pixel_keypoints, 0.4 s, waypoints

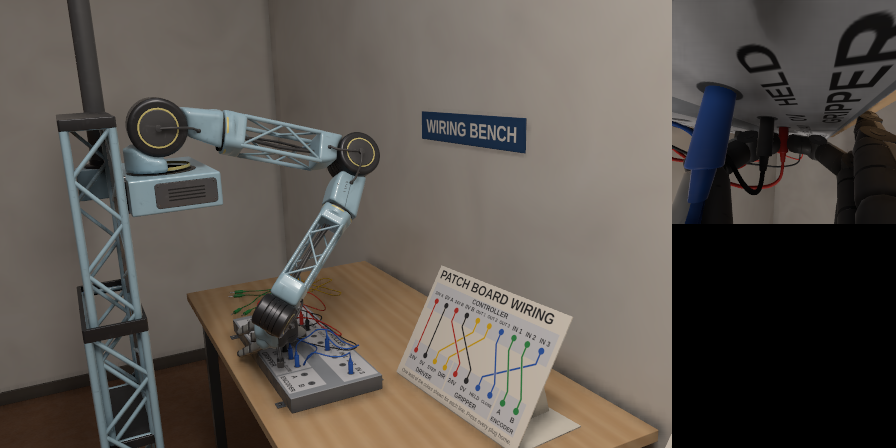R -162 320 1694, -5 37 93, -99 8 -9, 5, tips 0 -16 156, 30 103 173, 0 13 158, -30 103 173. Base. Camera 765, -5 -97 -24

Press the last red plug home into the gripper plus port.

R440656500445668500439670500t500517490i500504497m500474482r500505497 B500500500
